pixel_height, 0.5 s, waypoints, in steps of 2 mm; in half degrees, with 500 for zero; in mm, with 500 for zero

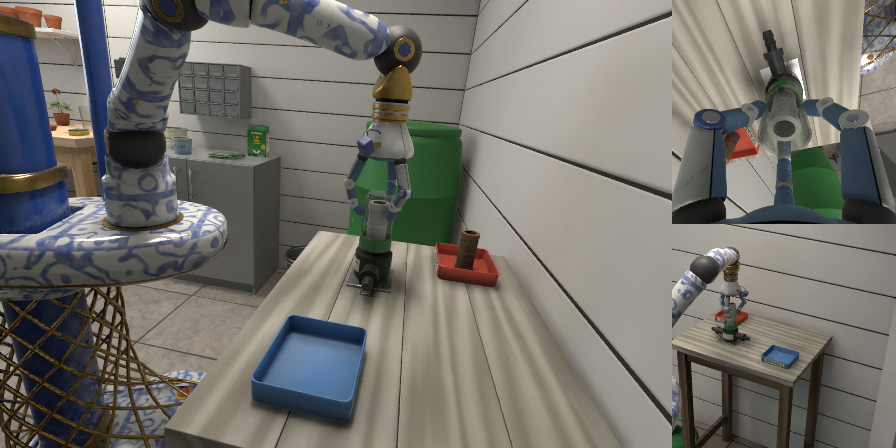R 89 171 599, 0 100 0, -53 0 85, 47, tips 0 -30 146, 27 16 146, -28 16 146. Camera 1150, 2 32 95, 100 -7 0

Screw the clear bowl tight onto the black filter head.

R377209488499635500485t500527487i462481477m537481477
